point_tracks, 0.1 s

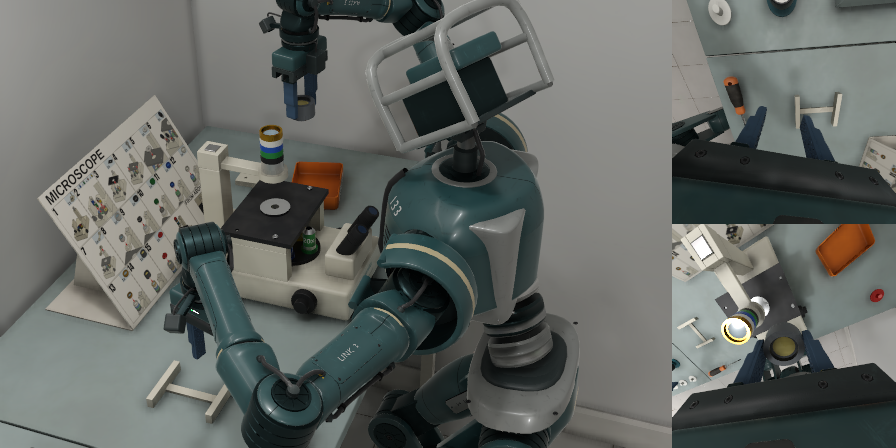R -64 -218 1743, 1 82 57, 53 -48 69, 49. L -188 203 1449, 1 82 57, -80 -34 50, 48. Base. Camera 1161, -1 -82 -56
0: (298.6, 43.4, 1.675)
1: (289.6, 111.8, 1.719)
2: (310.8, 96.8, 1.767)
10: (205.2, 294.8, 1.381)
11: (195.6, 347.4, 1.466)
12: (228.5, 365.5, 1.432)
base: (0.000, 0.000, 0.000)

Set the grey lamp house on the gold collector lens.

0: (278.5, 36.0, 1.638)
1: (271.5, 105.1, 1.685)
2: (289.4, 91.9, 1.728)
10: (205.0, 295.0, 1.381)
11: (195.5, 347.5, 1.466)
12: (228.4, 365.6, 1.432)
